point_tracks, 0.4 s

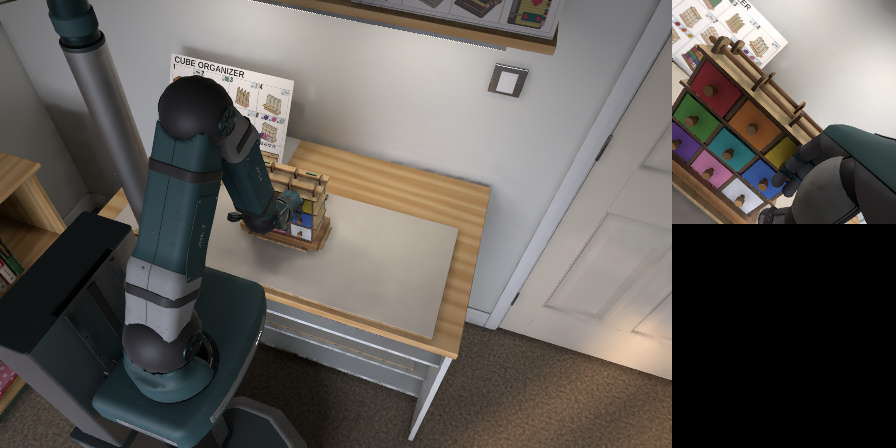R -115 -6 1216, 5 52 85, 36 -81 47, 23, tips 15 28 125, 21 66 126, 4 67 126. Base. Camera 1108, 3 -65 -76
0: (282.6, 193.2, 1.113)
1: (285.7, 227.7, 1.205)
2: (292.6, 213.7, 1.226)
3: (0.015, 0.028, 0.125)
4: (0.021, 0.066, 0.126)
5: (0.004, 0.067, 0.126)
base: (0.000, 0.000, 0.000)

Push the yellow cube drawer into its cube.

0: (312.4, 192.9, 1.052)
1: (307.7, 234.9, 1.132)
2: (321.5, 217.7, 1.163)
3: (0.015, 0.019, 0.125)
4: (0.021, 0.073, 0.126)
5: (0.004, 0.074, 0.126)
